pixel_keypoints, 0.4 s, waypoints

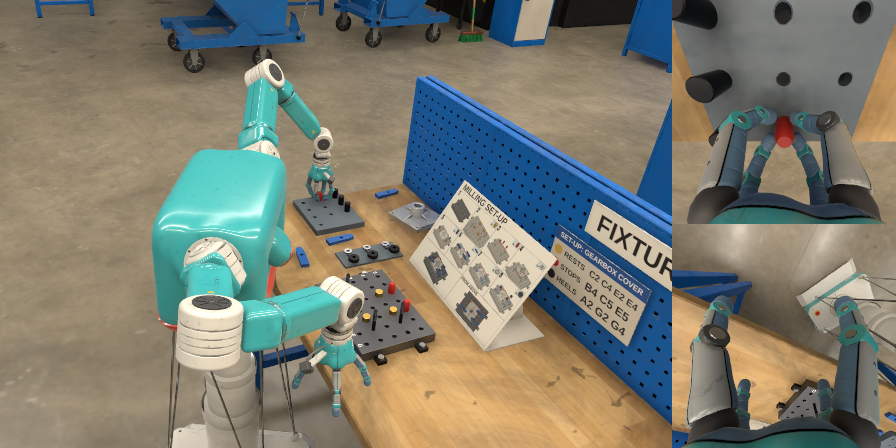R -9 318 1218, -7 85 53, -12 -53 84, 126, tips 0 -73 123, 72 0 123, 0 72 123, -72 0 123. L -58 -98 2123, -6 85 53, -35 48 -80, 25, tips 0 18 123, 20 0 123, 0 -20 123, -19 0 123. Base. Camera 1079, 6 -85 -53

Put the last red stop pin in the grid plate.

R499668500t500500500i500500500m500500500 L484411500481460502484454498t500494500i500500500m500500500r508500500 B500500500
